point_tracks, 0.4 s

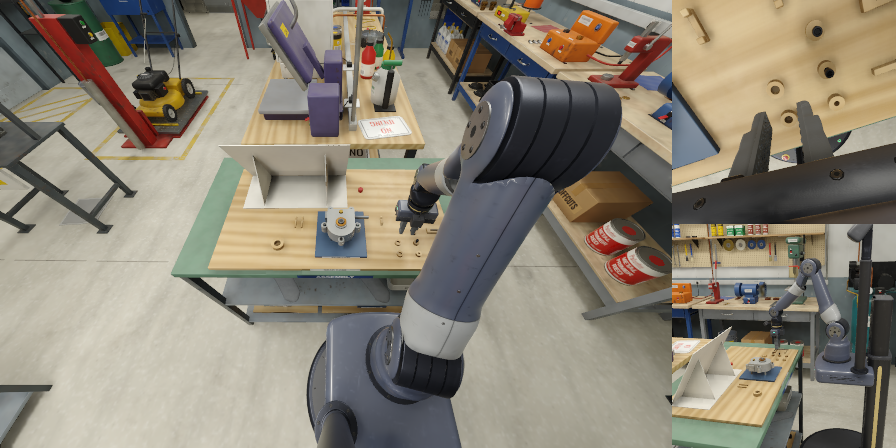R 234 21 735, -1 59 81, 100 8 -5, 26. Base. Head 0 54. Camera 714, 0 -58 -81
0: (417.4, 205.5, 0.638)
1: (399.1, 228.8, 0.737)
2: (413.2, 229.9, 0.734)
base: (0.000, 0.000, 0.000)
head: (0.002, 0.948)

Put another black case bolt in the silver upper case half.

0: (430.1, 211.5, 0.670)
1: (411.2, 233.4, 0.768)
2: (424.5, 233.5, 0.768)
